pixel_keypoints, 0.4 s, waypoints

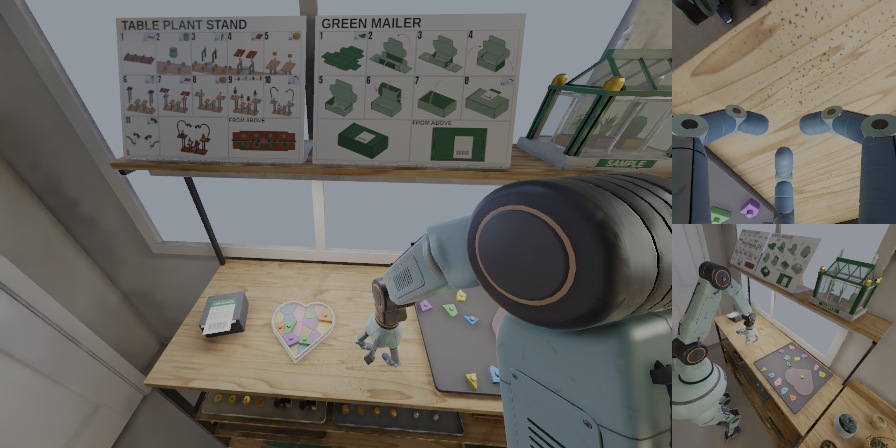R 122 351 630, -1 81 58, -46 -52 72, 32, tips 0 -24 133, 21 12 133, -21 12 133. Base. Camera 722, 0 -81 -58

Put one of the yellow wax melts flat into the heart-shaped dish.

R619670450613720451599691457t500500500i501500500m499501499 B500500500
